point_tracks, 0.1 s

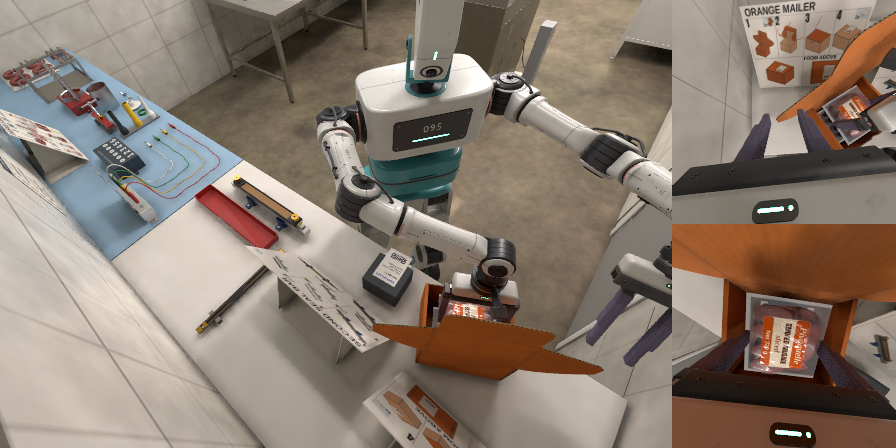R 335 247 815, 7 70 71, -97 -13 22, 125. L 505 226 590, -26 86 43, -79 -45 43, 50. Base. Camera 975, -11 -58 -81
0: (479.4, 294.9, 0.729)
1: (498.4, 326.3, 0.799)
2: (437.8, 314.9, 0.831)
10: (655.6, 296.0, 0.538)
11: (589.1, 334.9, 0.605)
12: (633.2, 358.3, 0.575)
base: (0.000, 0.000, 0.000)

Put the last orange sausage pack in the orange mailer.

0: (477.3, 298.0, 0.744)
1: (494.1, 328.2, 0.814)
2: (438.8, 317.7, 0.844)
10: (655.6, 295.7, 0.538)
11: (589.1, 334.6, 0.605)
12: (633.3, 358.1, 0.575)
